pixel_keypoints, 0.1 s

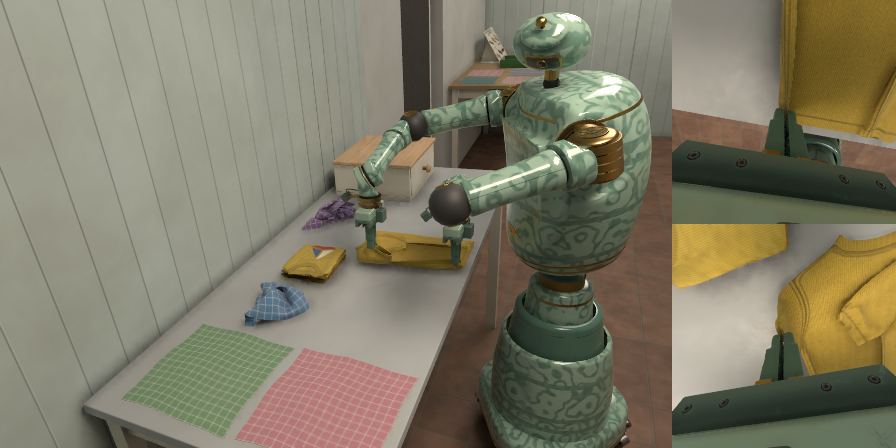R 103 58 1473, 6 92 39, 43 -38 82, 2. L 341 100 1428, 8 91 40, 46 -39 80, 2. Base. Camera 1558, -9 -90 -43

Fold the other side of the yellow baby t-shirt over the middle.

R537455522538514519539511514 L621486511620543504619546509 B500500500
